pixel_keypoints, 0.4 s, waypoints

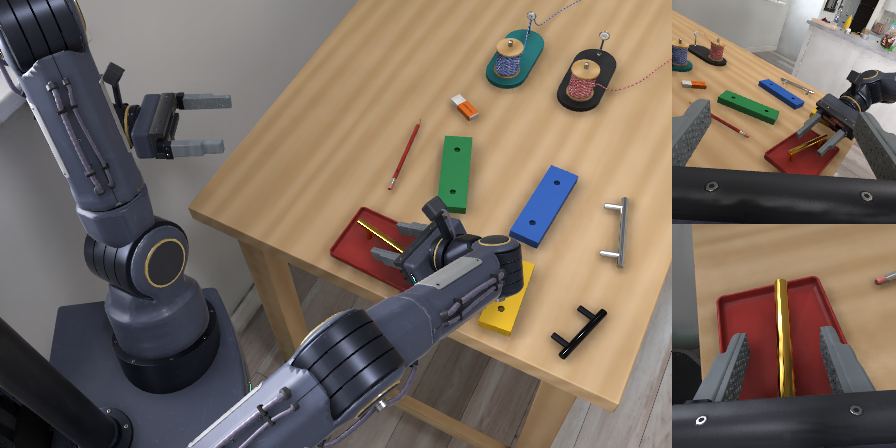R 91 28 1113, -57 -13 81, 67 -64 37, 54. L -177 -154 1046, 100 -4 0, 2 67 -74, 110. Camera 977, -9 -57 -82

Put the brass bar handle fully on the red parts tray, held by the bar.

R631528421553542424594479434 L305352499379386499388314499
